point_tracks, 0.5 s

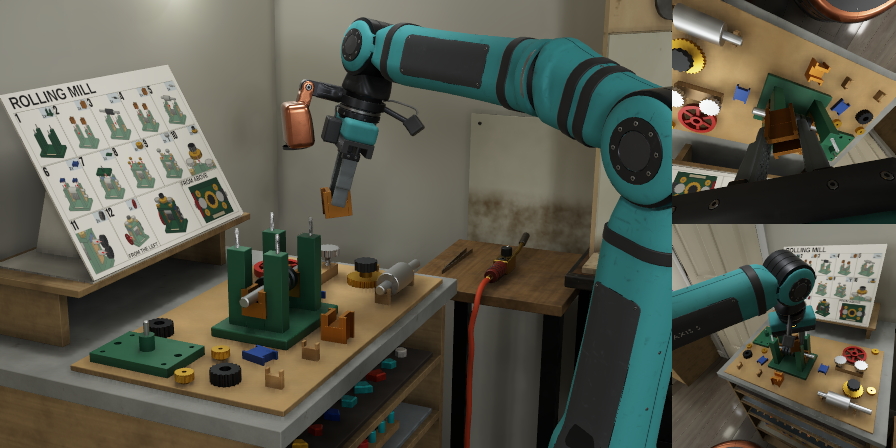R 2 -43 1540, -25 94 22, 15 26 -95, 31. Camera 576, 0 -96 -27
0: (356.9, 117.5, 1.514)
1: (334.0, 190.4, 1.565)
2: (339.1, 198.4, 1.516)

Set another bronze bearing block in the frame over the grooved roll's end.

0: (315.6, 117.8, 1.514)
1: (298.2, 186.4, 1.578)
2: (285.9, 192.0, 1.543)
